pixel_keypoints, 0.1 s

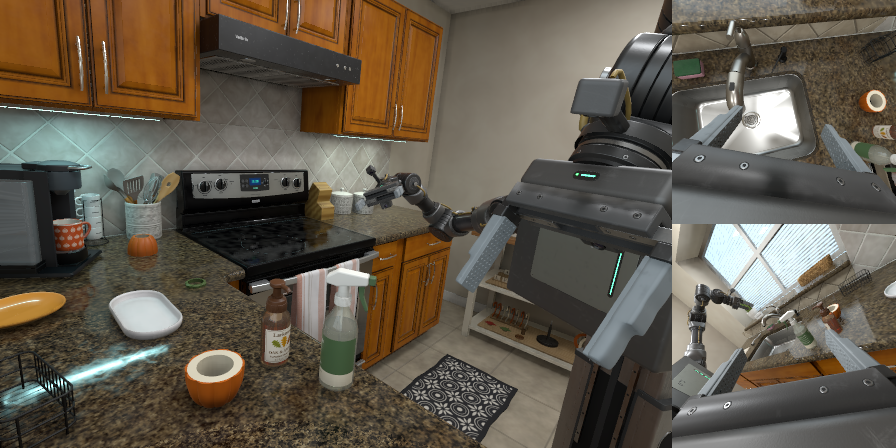R 121 -69 1050, -29 27 -92, -89 28 36, 110. L 150 64 284, -55 83 -1, -38 -24 89, 110. Base. Camera 480, 8 -97 -23

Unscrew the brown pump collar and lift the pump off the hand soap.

R549451503563452504522472503 L773425513634567509779675514 B462501460
